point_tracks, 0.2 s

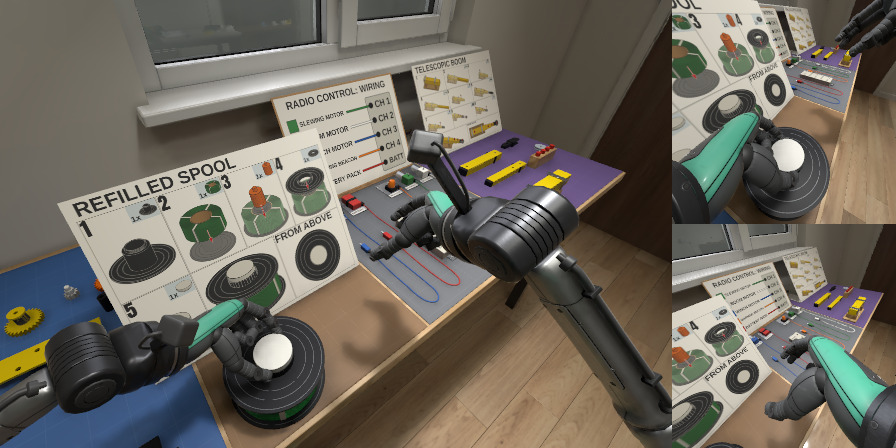R 80 16 470, -57 39 72, 49 -54 68, 72, tips 15 3 124, 24 90 125, 7 90 125, -10 40 66, -21 39 60. L -95 183 467, 62 63 46, -9 64 -76, 32, tips 13 -14 124, 14 -80 125, 6 -44 64, -10 -41 57, -22 -40 52. Base. Camera 520, 1 -77 -63
0: (459.5, 197.2, 0.383)
1: (377.0, 253.5, 0.439)
2: (400.9, 217.5, 0.502)
3: (0.015, 0.003, 0.124)
4: (0.024, 0.090, 0.125)
5: (0.007, 0.090, 0.125)
6: (-0.010, 0.040, 0.066)
7: (-0.021, 0.039, 0.060)
10: (202.5, 307.0, 0.412)
11: (265.0, 367.5, 0.447)
12: (273.8, 333.4, 0.487)
13: (0.013, -0.014, 0.124)
14: (0.014, -0.080, 0.125)
15: (0.006, -0.044, 0.064)
16: (-0.010, -0.041, 0.057)
17: (-0.022, -0.040, 0.052)
base: (0.000, 0.000, 0.000)

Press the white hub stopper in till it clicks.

0: (459.6, 197.4, 0.383)
1: (377.1, 253.8, 0.439)
2: (400.9, 217.7, 0.501)
4: (0.023, 0.090, 0.125)
7: (-0.021, 0.039, 0.059)
10: (202.3, 307.9, 0.412)
11: (264.5, 369.6, 0.446)
12: (273.9, 333.1, 0.489)
13: (0.013, -0.011, 0.124)
14: (0.014, -0.083, 0.125)
15: (0.006, -0.044, 0.065)
17: (-0.021, -0.040, 0.053)
